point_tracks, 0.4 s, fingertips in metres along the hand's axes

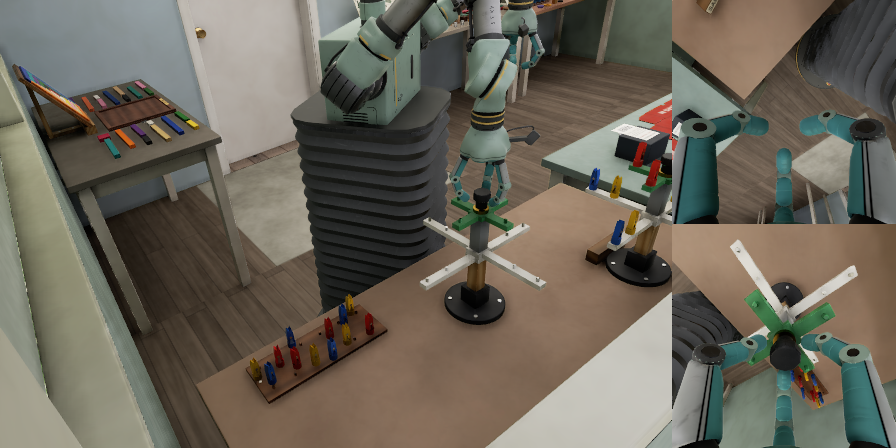R 299 -62 992, 10 83 55, -49 52 -70, 47, tips 0 -31 146, 27 16 146, -27 16 146. L 477 -418 1294, 10 83 55, -94 27 -23, 38, tips 0 27 132, 23 -13 132, -23 -13 132. Base. Camera 829, -10 -83 -55
0: (484.8, 138.4, 0.926)
1: (485.2, 185.1, 1.015)
2: (476.0, 200.6, 0.968)
3 thumb: (0.000, -0.031, 0.146)
4 index: (0.027, 0.016, 0.146)
5 middle: (-0.027, 0.016, 0.146)
10: (518.0, 19.2, 1.229)
11: (504.0, 68.8, 1.288)
12: (522.4, 64.7, 1.301)
13 thumb: (0.000, 0.027, 0.132)
14 index: (0.023, -0.013, 0.132)
15 middle: (-0.023, -0.013, 0.132)
base: (0.000, 0.000, 0.000)

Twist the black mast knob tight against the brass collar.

0: (484.6, 138.7, 0.926)
1: (491.7, 189.1, 1.000)
2: (469.5, 196.8, 0.984)
3 thumb: (0.000, -0.025, 0.146)
4 index: (0.021, 0.012, 0.146)
5 middle: (-0.023, 0.013, 0.146)
10: (517.9, 19.1, 1.228)
11: (504.0, 68.8, 1.288)
12: (522.4, 64.6, 1.301)
13 thumb: (0.000, 0.028, 0.132)
